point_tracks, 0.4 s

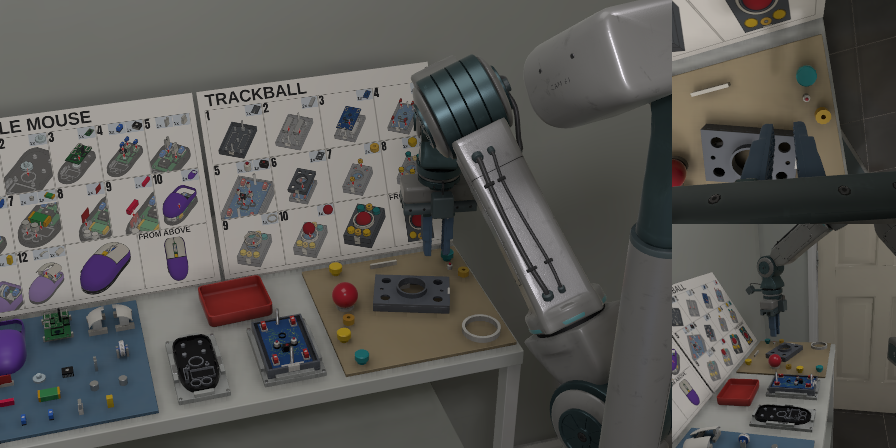R 157 34 1749, 2 85 53, 100 -6 7, 18. Camera 1857, -2 -84 -54
0: (437.8, 178.3, 1.685)
1: (423.5, 245.9, 1.747)
2: (447.2, 244.3, 1.750)

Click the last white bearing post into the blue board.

0: (453.0, 180.8, 1.711)
1: (438.4, 247.4, 1.773)
2: (461.4, 244.9, 1.778)
